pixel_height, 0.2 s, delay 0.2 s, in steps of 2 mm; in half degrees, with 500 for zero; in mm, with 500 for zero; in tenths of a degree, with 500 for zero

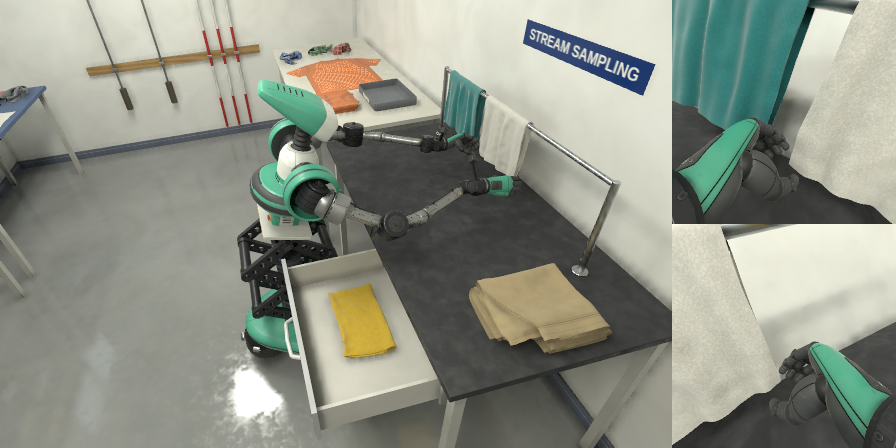R 611 917 1372, 54 45 71, 84 -27 -46, 39, tips 15 20 124, 21 74 125, 4 74 126, -13 74 121, -27 76 109. L 552 919 1638, 82 45 -35, -50 28 -82, 38, tips 15 -20 124, 21 -73 125, 4 -73 125, -12 -74 122, -28 -76 109. Base. Camera 1830, -4 62 78, 100 7 0

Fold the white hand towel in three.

R504178456501500500499t500500500l500500500 L476150456500500500499t500500500l500500500 B500500500
